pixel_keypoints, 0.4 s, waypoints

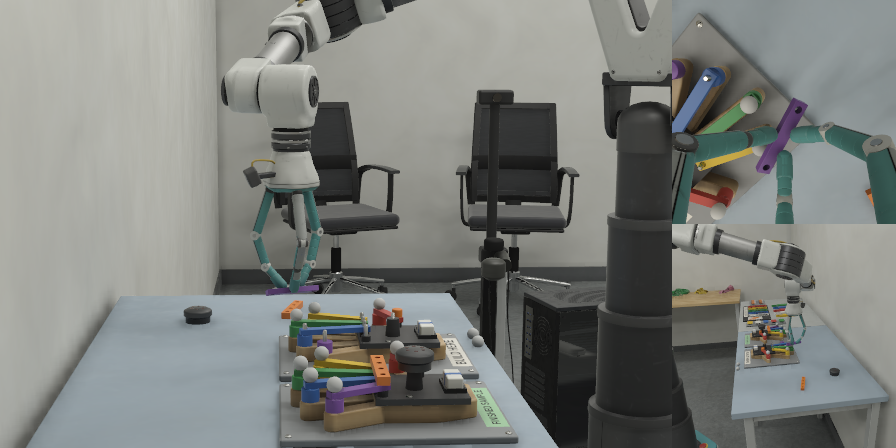R -68 90 1646, 0 99 16, -31 -16 94, 15, tips 0 -14 199, 11 7 199, -13 8 199. Base. Camera 458, 0 -99 -16

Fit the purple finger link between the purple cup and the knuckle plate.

R497487443501613445492607442t500503500i498498499m502498499 B500501500
